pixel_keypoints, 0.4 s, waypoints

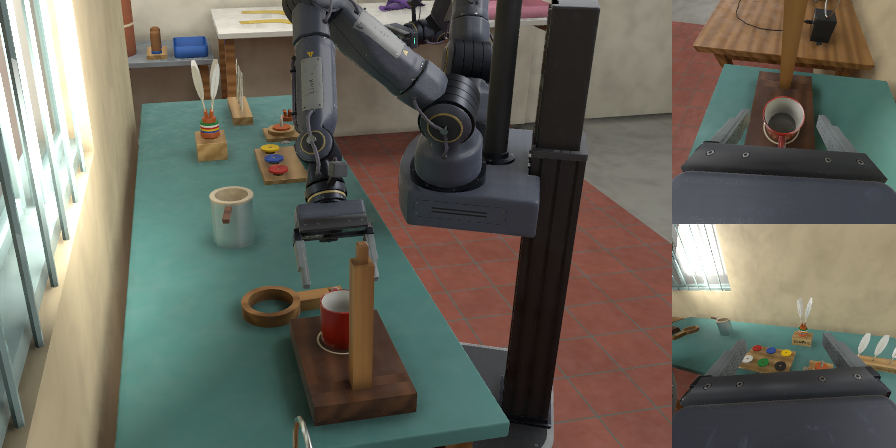R 95 -498 2055, -87 27 -41, -49 -43 76, 110. L 6 82 1173, 16 91 -39, -98 9 -20, 98. Base. Camera 714, 0 -90 -43

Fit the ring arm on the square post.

R570217500 L476439505465546503528529516 B500500500
